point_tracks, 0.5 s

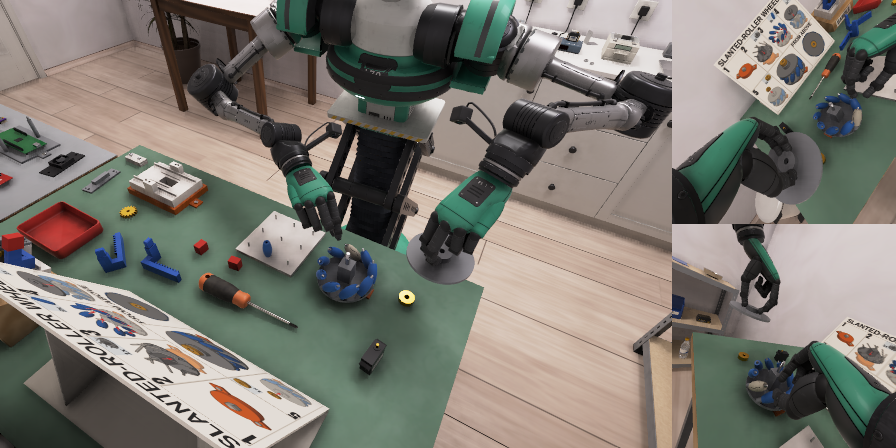R -2 17 713, 33 89 33, 27 24 -93, 3, tips 16 33 123, 17 59 123, 6 44 74, -10 40 65, -21 39 59. L 170 38 601, -5 72 69, 77 -41 48, 26, tips 15 -27 124, 24 -67 125, 6 -69 125, -11 -43 56, -22 -42 51. Base. Camera 1408, 4 -72 -69
0: (311.8, 173.0, 0.674)
1: (332.3, 230.1, 0.724)
2: (335.6, 233.4, 0.702)
3: (0.016, 0.033, 0.123)
4: (0.017, 0.059, 0.123)
5: (0.006, 0.044, 0.074)
6: (-0.010, 0.040, 0.065)
7: (-0.021, 0.039, 0.059)
10: (462.1, 188.2, 0.518)
11: (450.2, 240.8, 0.612)
12: (431.7, 253.6, 0.590)
13: (0.015, -0.027, 0.124)
14: (0.024, -0.067, 0.125)
15: (0.006, -0.069, 0.125)
16: (-0.011, -0.043, 0.056)
17: (-0.022, -0.042, 0.051)
base: (0.000, 0.000, 0.000)

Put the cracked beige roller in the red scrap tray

0: (311.7, 172.7, 0.674)
1: (331.4, 229.1, 0.730)
2: (336.4, 234.0, 0.696)
3: (0.015, 0.025, 0.124)
4: (0.015, 0.068, 0.125)
5: (0.006, 0.043, 0.074)
6: (-0.010, 0.040, 0.066)
7: (-0.021, 0.039, 0.060)
10: (461.9, 188.1, 0.518)
11: (447.2, 242.6, 0.609)
12: (434.6, 251.3, 0.594)
13: (0.016, -0.045, 0.119)
14: (0.023, -0.057, 0.123)
15: (0.006, -0.059, 0.122)
16: (-0.010, -0.042, 0.056)
17: (-0.021, -0.041, 0.051)
